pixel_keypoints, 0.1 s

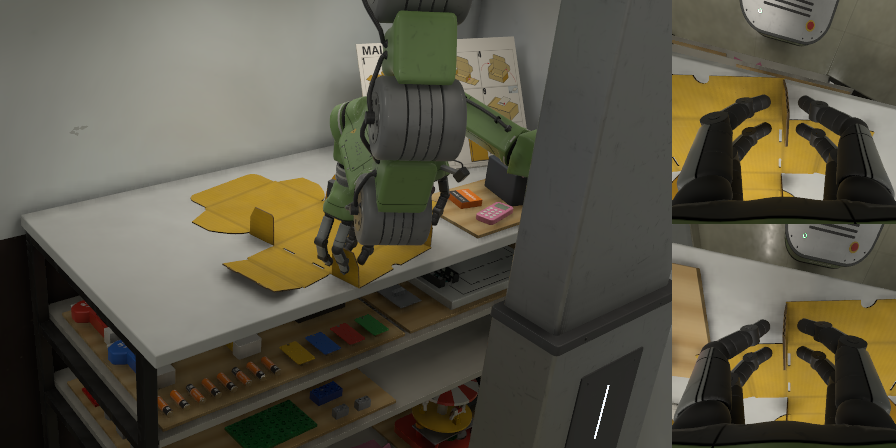R 162 -9 1763, -7 89 45, -64 31 -70, 30, tips 18 -23 147, 18 23 147, -18 23 147, -18 -23 147. L 17 60 1605, -8 89 45, -64 30 -70, 30, tips 18 23 147, 18 -23 146, -18 -23 146, -18 23 146. Base. Camera 826, 8 -89 -45

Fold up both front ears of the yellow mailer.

R589407500588487498576496502t500506500i500495500m500495500r500505500 L514458500500555502516543498t500495500i500504500m500504500r500496500 B500500500
